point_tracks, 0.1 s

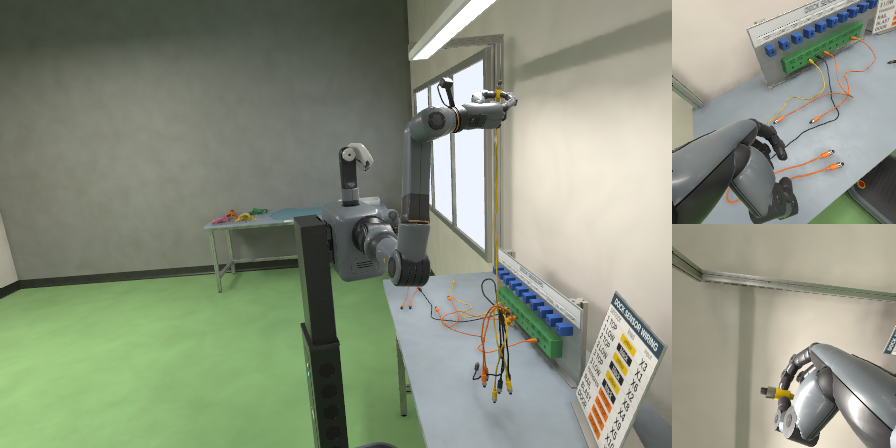R 409 -323 1048, 52 -62 58, 85 41 -33, 1, tips 17 33 108, 25 55 109, 6 45 63, -14 43 56. L 324 177 2070, -27 96 -5, -96 -26 10, 12, tips 17 -26 107, 26 -66 109, 6 -44 75, -13 -41 67. Base. Camera 849, -9 -97 -22
0: (483.6, 116.8, 0.978)
1: (494.7, 92.7, 1.051)
2: (502.8, 95.2, 1.045)
3: (0.017, 0.033, 0.108)
4: (0.025, 0.055, 0.109)
5: (0.006, 0.045, 0.063)
6: (-0.014, 0.043, 0.056)
10: (407.1, 235.5, 2.075)
11: (397.5, 258.1, 2.071)
12: (403.9, 259.8, 2.068)
13: (0.017, -0.026, 0.107)
14: (0.026, -0.066, 0.109)
15: (0.006, -0.044, 0.075)
16: (-0.013, -0.041, 0.067)
base: (0.000, 0.000, 0.000)

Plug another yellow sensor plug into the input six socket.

0: (483.6, 127.1, 0.964)
1: (494.7, 101.5, 1.037)
2: (502.6, 104.2, 1.031)
3: (0.021, 0.045, 0.102)
4: (0.024, 0.042, 0.100)
6: (-0.013, 0.043, 0.056)
10: (407.0, 235.5, 2.075)
11: (397.4, 258.0, 2.071)
12: (403.9, 259.8, 2.068)
13: (0.018, -0.026, 0.107)
16: (-0.013, -0.040, 0.066)
